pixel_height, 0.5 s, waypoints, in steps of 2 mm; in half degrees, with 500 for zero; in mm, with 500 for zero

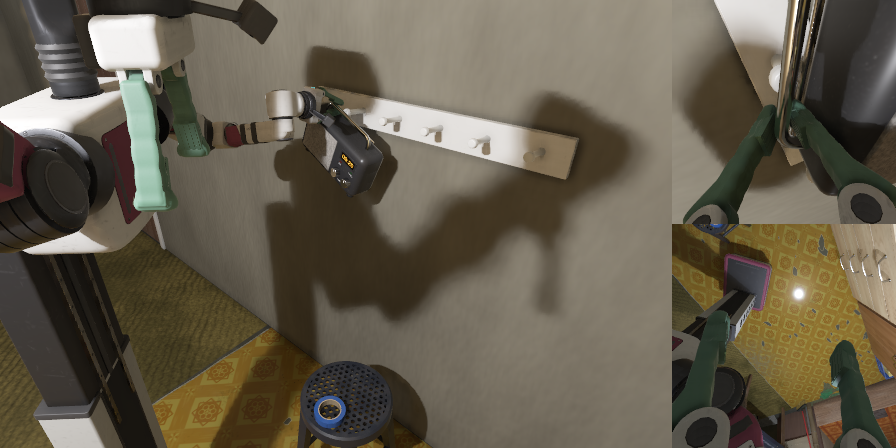R -141 143 344, 0 100 0, 4 0 -100, 100. L -1 314 1183, 65 22 73, -19 97 -13, 6. Camera 1585, -1 51 86, 100 1 0

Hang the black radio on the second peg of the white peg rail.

R171170721500500500500 L337108639506501517501
